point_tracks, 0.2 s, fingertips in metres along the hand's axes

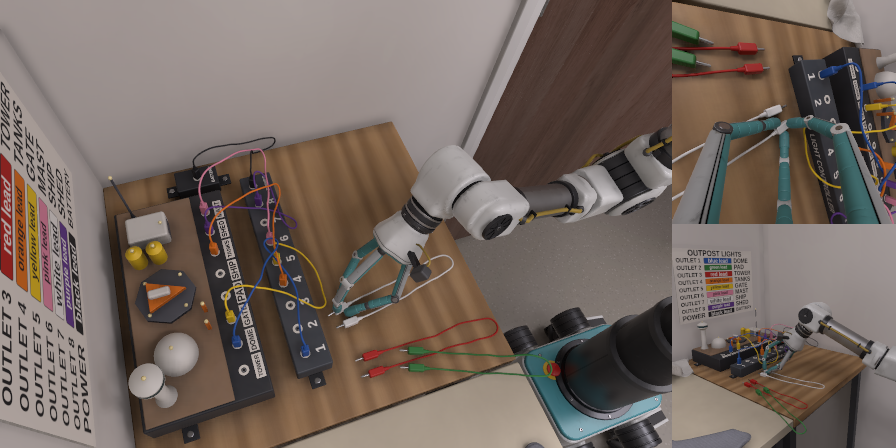R 12 141 832, -54 71 45, -81 -58 -7, 11, tips 0 -12 200, 9 5 199, -11 7 200. Base. Camera 802, 5 -51 -86
0: (382.8, 257.4, 0.778)
1: (349.3, 309.9, 0.833)
2: (334.5, 299.6, 0.831)
3 thumb: (0.000, -0.012, 0.200)
4 index: (0.009, 0.005, 0.199)
5 middle: (-0.011, 0.007, 0.200)
base: (0.000, 0.000, 0.000)

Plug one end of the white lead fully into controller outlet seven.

0: (382.8, 257.5, 0.778)
1: (348.4, 309.3, 0.833)
2: (335.3, 300.3, 0.831)
3 thumb: (0.000, -0.011, 0.198)
4 index: (0.006, 0.004, 0.199)
5 middle: (-0.010, 0.005, 0.198)
